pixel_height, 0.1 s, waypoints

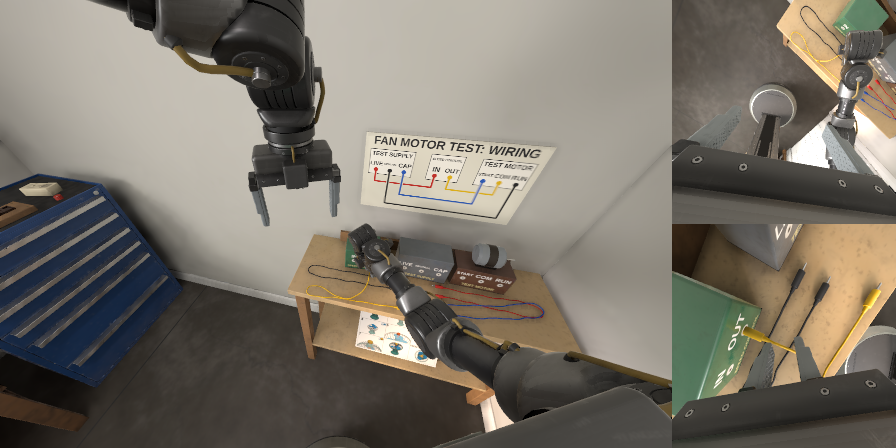R 133 697 538, 23 96 12, 46 0 -89, 28. L -64 246 318, 0 100 0, 98 0 22, 110. Camera 771, 0 65 76, 100 0 0

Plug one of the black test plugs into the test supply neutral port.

R370271072500518500500 L299212525
